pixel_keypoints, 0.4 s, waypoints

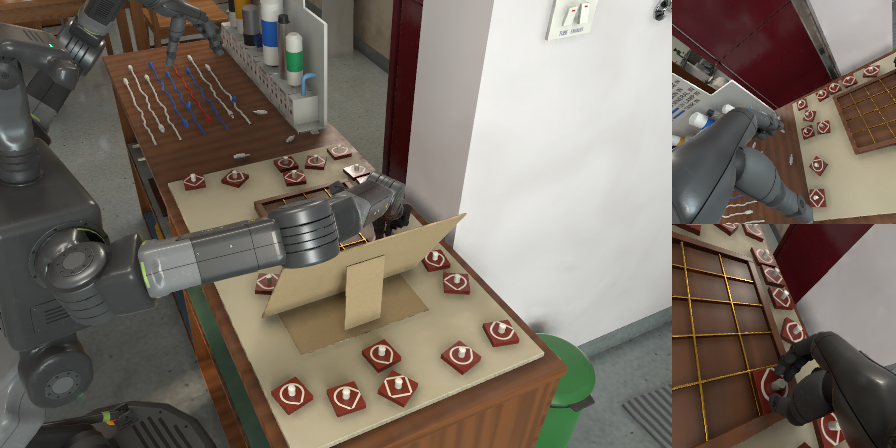R 106 28 1387, -2 78 62, 32 -59 75, 23, tips 15 28 124, 23 66 125, 6 66 125, -10 41 62, -22 40 56. L -302 -359 1296, -1 79 61, -77 38 -51, 96, tips 15 12 123, 21 -106 124, 4 -106 125, -13 -107 122, -28 -104 102. Base. Camera 926, 1 -79 -61

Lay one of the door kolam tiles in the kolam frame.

R550440489543515488548496492t500499500i500500500m500500500r500499504l500500502 L351163500334258500382239500 B500500500
